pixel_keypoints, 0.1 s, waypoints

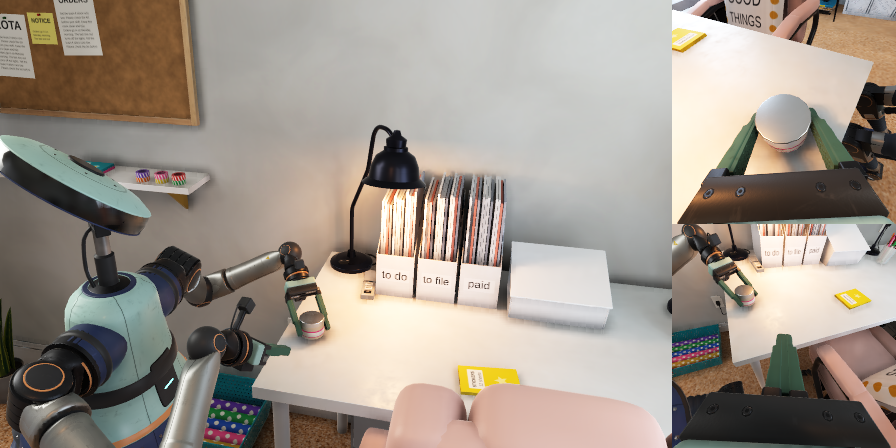R -109 261 1218, 51 21 83, 80 23 -55, 0. L -60 273 1541, 30 83 -46, -93 15 -34, 65. Camera 892, 0 -92 -40

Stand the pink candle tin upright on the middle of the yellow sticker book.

R410684500443684500450689500 L476581476479648477505635480
